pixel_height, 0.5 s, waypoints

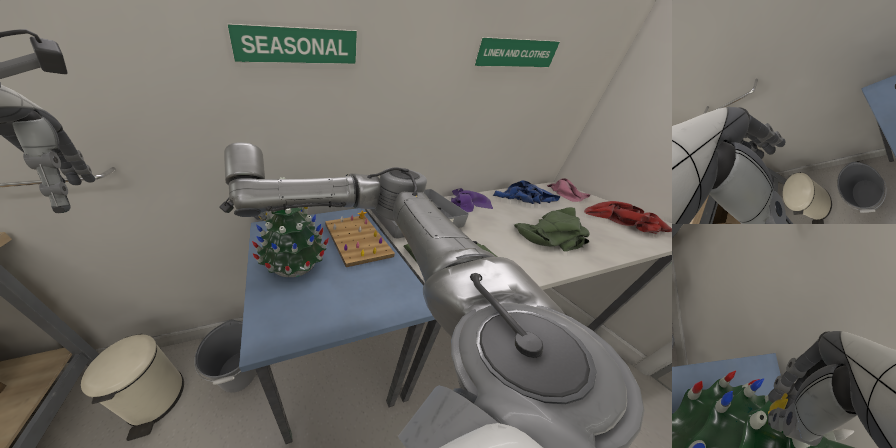R -226 345 579, 27 90 33, -77 0 63, 4, tips 17 39 134, 26 61 136, 6 59 135, -11 46 62. L -405 143 321, 0 100 0, 61 0 -80, 104, tips 9 10 133, 25 -112 135, 6 -113 135, -11 -113 131. Base. Head -37 33. Camera 587, 0 55 84, 100 0 0

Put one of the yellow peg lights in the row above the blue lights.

R261216233499500500496t498504499i499496498m500501500r500500501 L073187443 B500500500
